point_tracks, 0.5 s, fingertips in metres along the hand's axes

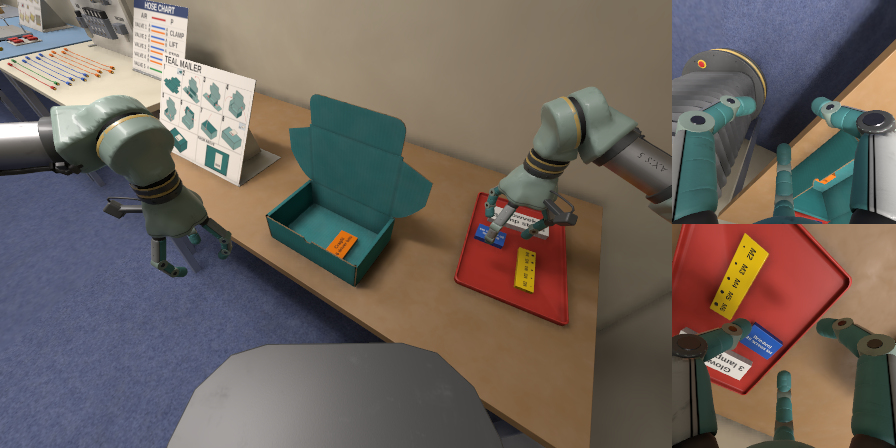R 356 8 585, 0 69 73, -93 -26 25, 76, tips 0 -46 147, 40 23 147, -40 23 147. L -255 54 511, 0 68 73, -51 -63 59, 66, tips 0 41 146, 36 -21 147, -35 -20 147. Base. Head -1 47. Camera 1340, 0 -68 -73
0: (531.1, 181.8, 0.497)
1: (526.6, 232.7, 0.573)
2: (477.8, 220.7, 0.596)
3 thumb: (0.000, -0.046, 0.147)
4 index: (0.040, 0.023, 0.147)
5 middle: (-0.040, 0.023, 0.147)
10: (170.0, 205.1, 0.423)
11: (193.8, 237.0, 0.536)
12: (203.7, 268.8, 0.486)
13 thumb: (0.000, 0.041, 0.146)
14 index: (0.036, -0.021, 0.147)
15 middle: (-0.035, -0.020, 0.147)
base: (0.000, 0.000, 0.000)
head: (-0.009, 0.821)

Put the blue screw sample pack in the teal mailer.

0: (538.9, 168.0, 0.538)
1: (533.7, 219.7, 0.608)
2: (488.3, 203.6, 0.644)
4 index: (0.039, 0.023, 0.147)
10: (170.0, 205.1, 0.424)
11: (193.7, 236.9, 0.537)
12: (203.7, 268.8, 0.486)
15 middle: (-0.036, -0.020, 0.147)
